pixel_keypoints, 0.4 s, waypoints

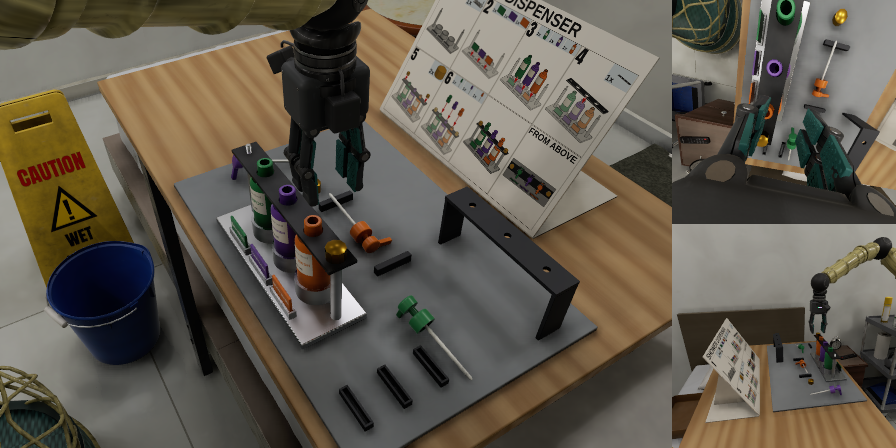R -10 -58 715, 0 73 69, 89 -32 33, 46. Camera 653, 0 -73 -69

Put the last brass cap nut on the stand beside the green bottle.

R474246685458374664495350667
